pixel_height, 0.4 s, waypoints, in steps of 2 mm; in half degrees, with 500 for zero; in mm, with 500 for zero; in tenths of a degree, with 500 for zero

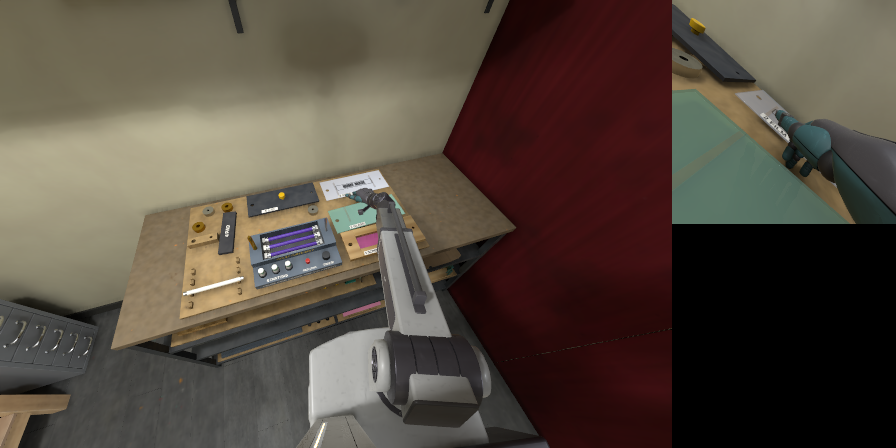R 113 818 742, -11 96 25, -38 -27 88, 0, tips 65 96 80, 22 63 103, 3 71 123, -12 61 103, -33 87 105. Base. Camera 1658, 0 80 60, 100 0 0

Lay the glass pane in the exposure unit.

R358203418496500499500t500500500i500500499m502519492r501499500l502477489 B500500500
